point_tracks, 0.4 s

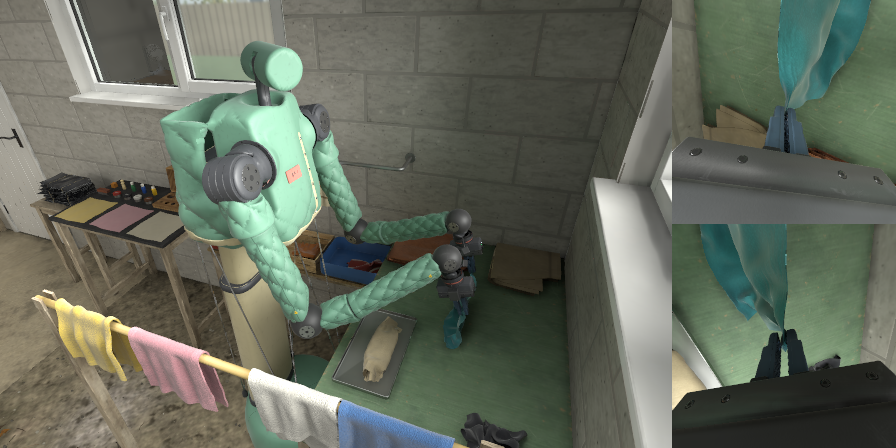R 419 285 1355, 36 85 38, 85 -13 -51, 10. L 507 167 1533, 36 85 38, -85 13 51, 3. Base. Camera 1974, -6 -85 -53
0: (453.0, 280.4, 1.309)
1: (457.4, 309.5, 1.363)
2: (466.7, 309.3, 1.348)
10: (463.3, 240.9, 1.487)
11: (467.8, 268.0, 1.539)
12: (474.1, 267.6, 1.528)
base: (0.000, 0.000, 0.000)

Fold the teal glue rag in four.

0: (459.3, 285.0, 1.309)
1: (462.8, 313.9, 1.363)
2: (471.5, 313.9, 1.349)
10: (468.8, 244.8, 1.487)
11: (472.1, 271.8, 1.540)
12: (478.8, 271.5, 1.528)
